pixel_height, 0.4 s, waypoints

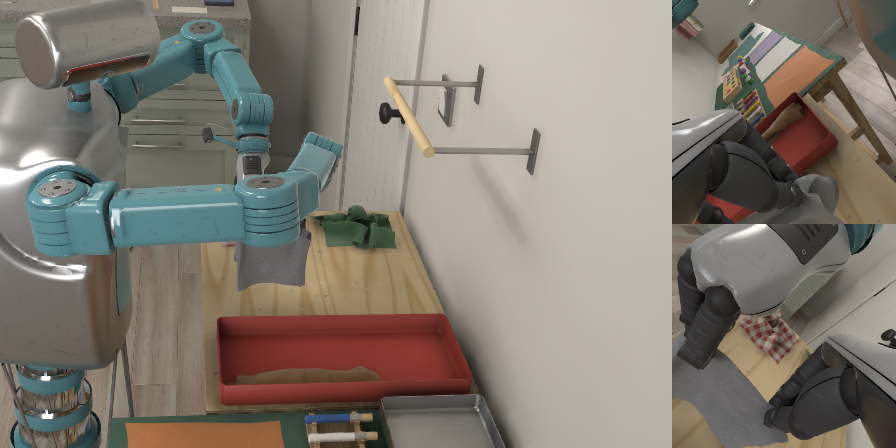R -12 844 1604, 0 100 0, -18 0 98, 0, tips 14 37 125, 17 51 126, 4 49 124. L -108 843 1589, 0 100 0, -18 0 98, 0, tips 12 -36 126, 17 -50 125, 3 -52 126. Base. Camera 1019, 3 46 89, 100 -8 0

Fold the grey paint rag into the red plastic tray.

R296225175500500500500t503522491i502485494m501496497 L245225176500500500500t505473490i503515494m501508496 B500500500
